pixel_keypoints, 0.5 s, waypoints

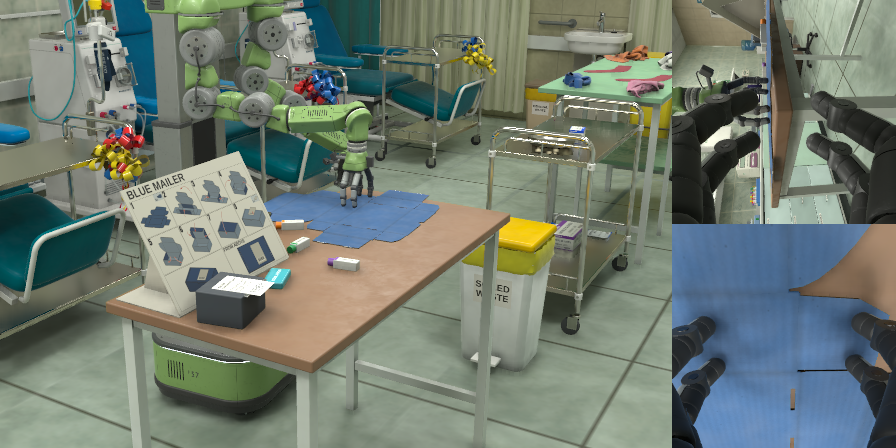R 65 -81 2666, 1 95 32, 43 -29 85, 100, tips 18 -58 147, 18 58 147, -18 58 147, -18 -57 146. L 19 -166 2964, -18 42 -89, 2 91 42, 38, tips 18 27 146, 18 -27 146, -18 -27 146, -18 27 146. Base. Camera 794, 0 -95 -32

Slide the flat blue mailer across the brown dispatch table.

R518402510509465509526450512t500501500i500501500m500500500r500503500 L510408500505440501504413499t500500500i500500500m500500500r500500500 B500500500
